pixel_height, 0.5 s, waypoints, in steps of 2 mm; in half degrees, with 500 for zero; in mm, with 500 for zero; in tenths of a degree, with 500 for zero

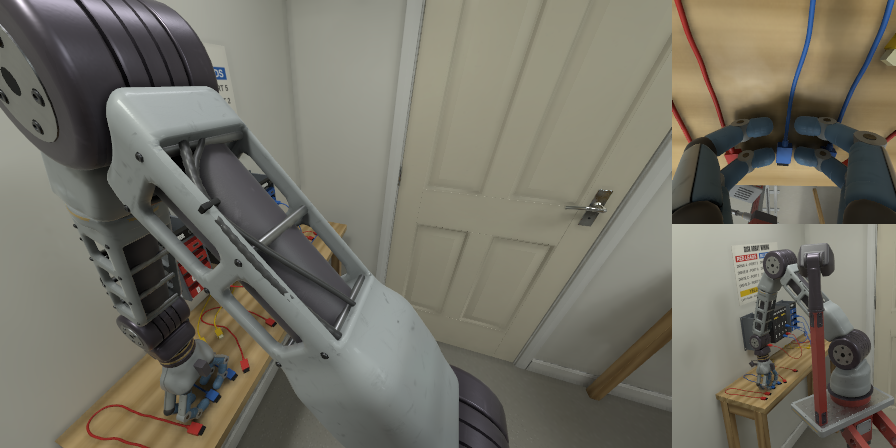R -288 594 262, 7 100 -2, 28 0 96, 20, tips 18 -18 131, 18 18 131, -18 18 131, -18 -18 131. Base. Camera 1414, 0 51 86, 100 0 0

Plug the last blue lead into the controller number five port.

R206393409500500500499t500501500i500500499m500500500r500500500 B500500500
